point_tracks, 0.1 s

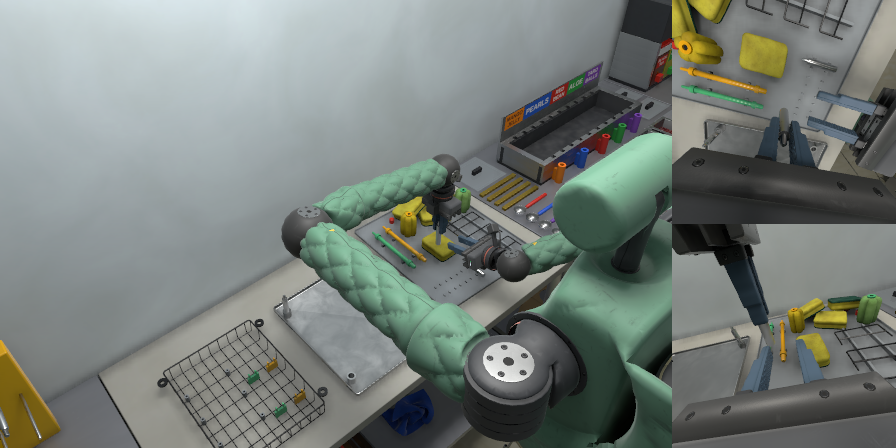R 356 56 1760, -57 -27 78, 79 -44 43, 34. L 304 11 1756, 6 75 65, 62 49 -62, 15. Base. Camera 2171, -6 -75 -66
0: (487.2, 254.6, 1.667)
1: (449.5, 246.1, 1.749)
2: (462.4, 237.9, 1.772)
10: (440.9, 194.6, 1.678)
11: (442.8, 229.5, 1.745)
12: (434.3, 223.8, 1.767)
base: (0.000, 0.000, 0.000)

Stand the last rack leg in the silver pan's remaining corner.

0: (488.4, 245.9, 1.669)
1: (453.6, 247.9, 1.763)
2: (466.4, 239.8, 1.786)
10: (440.0, 205.4, 1.659)
11: (440.3, 239.1, 1.731)
12: (435.3, 235.7, 1.743)
